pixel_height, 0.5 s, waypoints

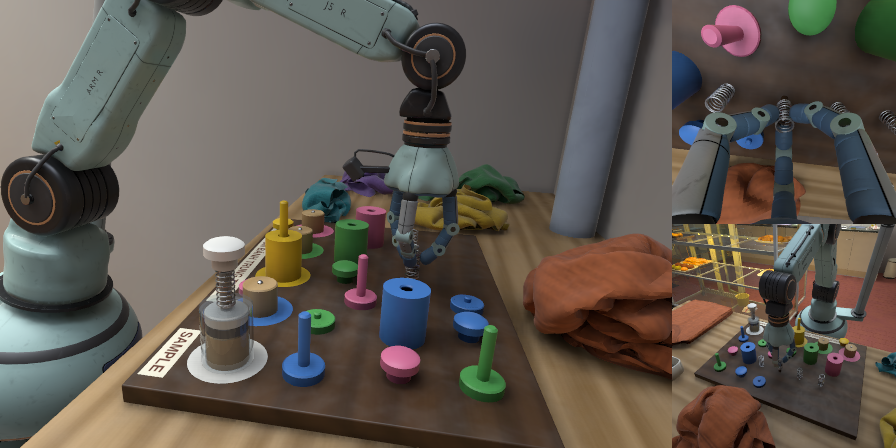R 117 223 572, 0 100 0, 48 0 88, 14, tips 0 -14 146, 13 7 146, -13 8 146. Base. Camera 297, 1 31 95, 100 -4 0

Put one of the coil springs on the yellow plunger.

R384184166501500500486t500508496i490494494m510494494 B500500500
